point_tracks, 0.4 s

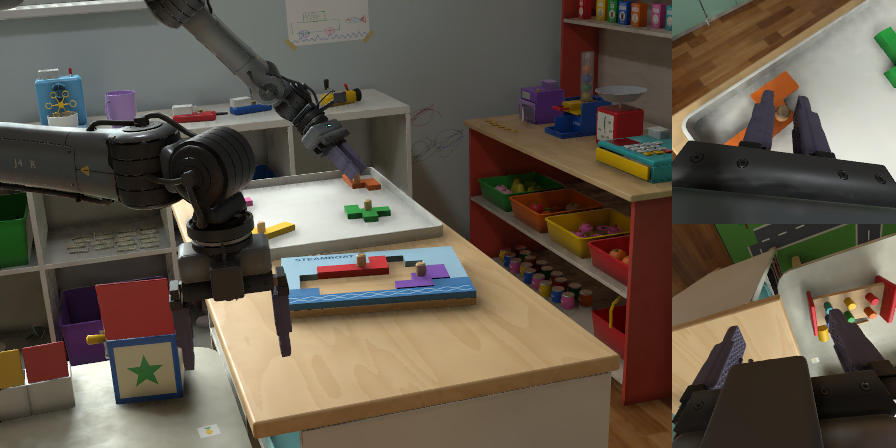R -109 136 985, 8 94 34, -99 12 -11, 94. L 42 -115 1910, 66 73 -18, -54 29 -79, 24. Base. Camera 522, -5 -95 -31
0: (222.3, 245.8, 0.944)
1: (287.3, 340.1, 0.991)
2: (183.6, 354.6, 0.979)
10: (317.6, 128.8, 1.932)
11: (349.3, 171.2, 1.893)
12: (359.9, 166.3, 1.928)
base: (0.000, 0.000, 0.000)

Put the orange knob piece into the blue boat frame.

0: (222.2, 246.1, 0.944)
1: (287.3, 340.3, 0.991)
2: (183.5, 354.9, 0.979)
10: (318.8, 130.2, 1.931)
11: (350.5, 172.7, 1.892)
12: (361.1, 167.8, 1.927)
